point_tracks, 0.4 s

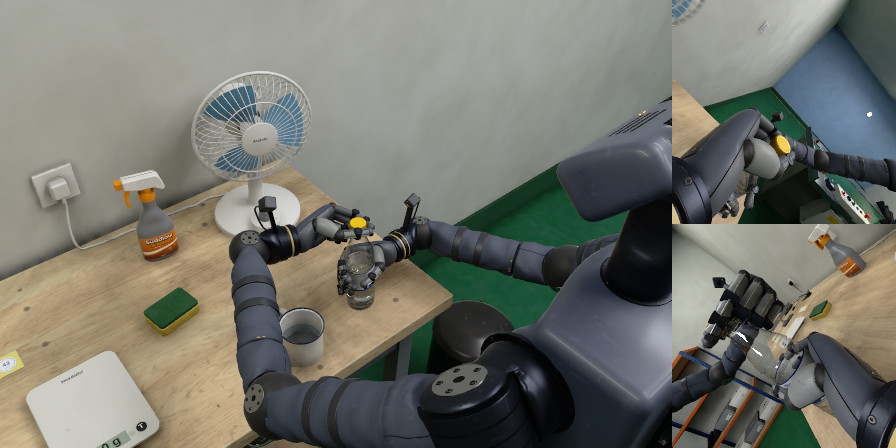R 35 111 1203, -21 60 -77, -98 -13 17, 10, tips 16 28 121, 22 59 123, 5 47 124, -12 52 120, -27 75 109. L 60 9 1158, 97 20 -11, -22 64 -74, 0, tips 18 -37 122, 17 -52 122, 7 -45 58, -10 -43 56, -22 -42 50. Camera 1849, 0 -75 -66
0: (364.4, 242.1, 1.296)
1: (361.1, 282.0, 1.201)
2: (345.7, 279.8, 1.206)
3: (0.016, 0.028, 0.121)
4: (0.022, 0.059, 0.123)
5: (0.005, 0.047, 0.124)
6: (-0.012, 0.052, 0.120)
7: (-0.027, 0.075, 0.109)
10: (304.5, 214.9, 1.171)
11: (366.4, 231.6, 1.151)
12: (368.3, 224.6, 1.166)
13: (0.018, -0.037, 0.122)
14: (0.017, -0.052, 0.122)
15: (0.007, -0.045, 0.058)
16: (-0.010, -0.043, 0.056)
17: (-0.022, -0.042, 0.050)

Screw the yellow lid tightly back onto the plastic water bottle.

0: (364.4, 243.3, 1.297)
1: (359.5, 282.8, 1.202)
2: (349.0, 281.3, 1.205)
3: (0.015, 0.062, 0.108)
4: (0.020, 0.044, 0.118)
5: (0.004, 0.041, 0.121)
6: (-0.012, 0.050, 0.119)
7: (-0.027, 0.074, 0.109)
10: (304.5, 213.8, 1.171)
11: (366.1, 231.3, 1.150)
12: (368.2, 224.3, 1.164)
13: (0.017, -0.070, 0.103)
14: (0.022, -0.027, 0.108)
15: (0.007, -0.045, 0.063)
16: (-0.011, -0.042, 0.056)
